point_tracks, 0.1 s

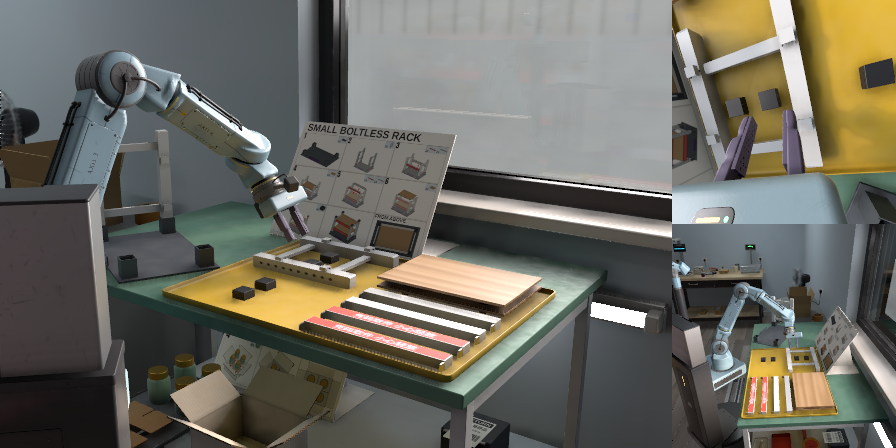R -92 22 1516, 47 88 -3, -61 30 -73, 32. Base. Camera 492, 0 -97 -26
0: (263.0, 182.6, 1.519)
1: (298.4, 230.0, 1.535)
2: (281.9, 237.8, 1.497)
base: (0.000, 0.000, 0.000)

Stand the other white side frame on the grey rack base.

0: (255.8, 188.3, 1.510)
1: (290.9, 236.7, 1.519)
2: (274.5, 243.0, 1.479)
